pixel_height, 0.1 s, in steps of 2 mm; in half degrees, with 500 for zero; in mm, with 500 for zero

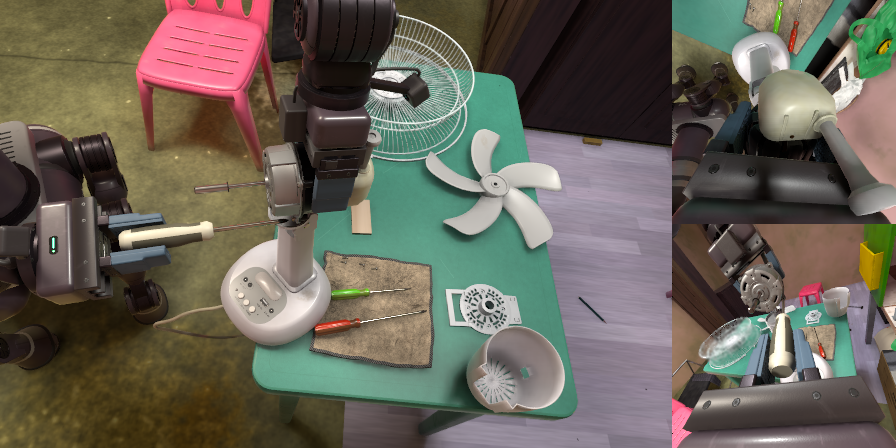R -150 424 221, 97 4 24, 23 19 -95, 25. L 22 393 296, -4 97 -24, 24 -22 -94, 74. Camera 1447, 9 86 51, 99 -10 0

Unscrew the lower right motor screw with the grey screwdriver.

R153236512555503513475 L318174528500500503491
